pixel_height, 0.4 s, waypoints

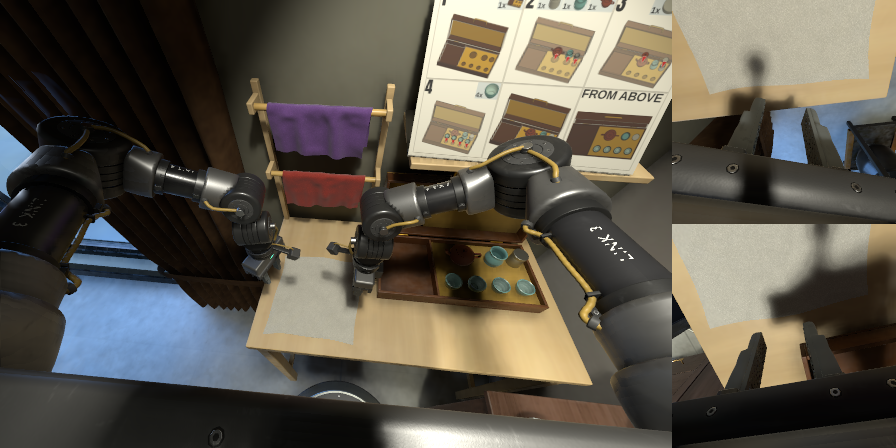R 62 646 302, -8 100 1, 12 0 99, 40. L -181 642 333, 0 100 0, -44 0 -90, 40. Base. Head 5 52. Camera 759, 0 78 62, 100 0 0

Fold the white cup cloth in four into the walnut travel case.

R355282112500498500500 L272273111501460500500 B500500500 E500500
